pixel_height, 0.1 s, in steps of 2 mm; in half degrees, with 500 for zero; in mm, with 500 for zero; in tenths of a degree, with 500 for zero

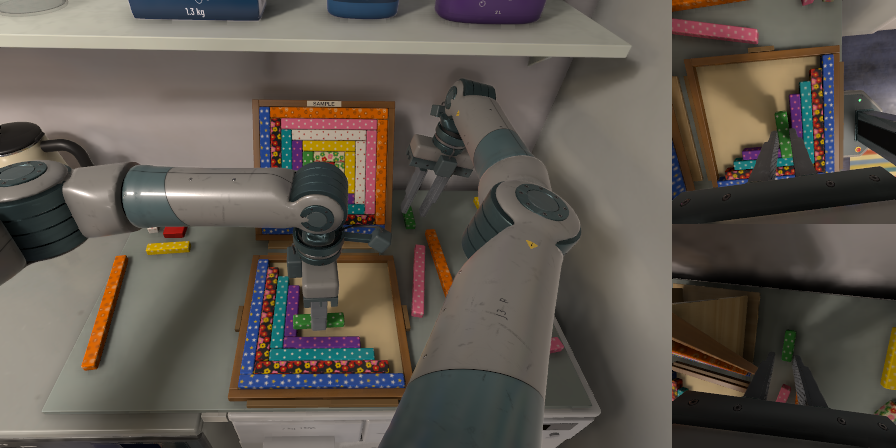R 189 575 650, -23 97 -1, 97 23 2, 33. L -16 572 366, -1 100 -1, 8 -1 -100, 21. Base. Camera 1492, 2 70 72, 100 -2 0

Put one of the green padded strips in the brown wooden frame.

R413207458500500500500 L324316460500506499489 B500500500
